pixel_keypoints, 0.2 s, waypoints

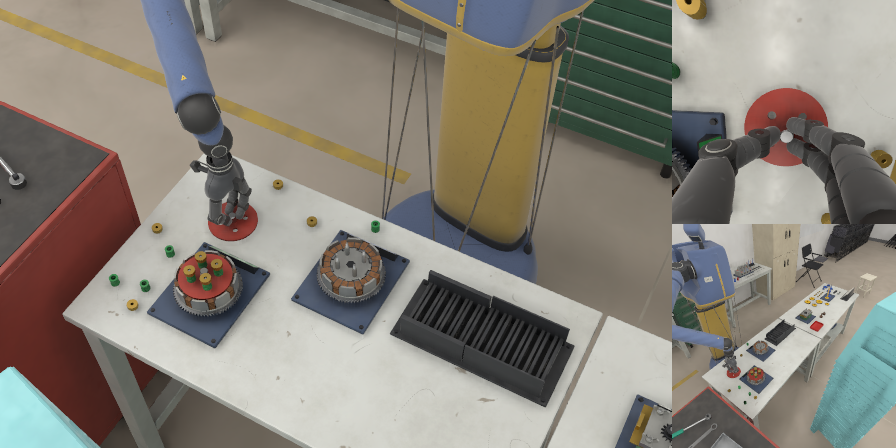R -257 -23 2210, 3 61 79, 51 -69 51, 7, tips 0 -16 176, 15 13 178, -15 15 178. Base. Camera 1749, -3 -62 -79

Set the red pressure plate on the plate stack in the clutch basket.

R388436499392488500396480498t500514493i500488495m500489495 B500500500
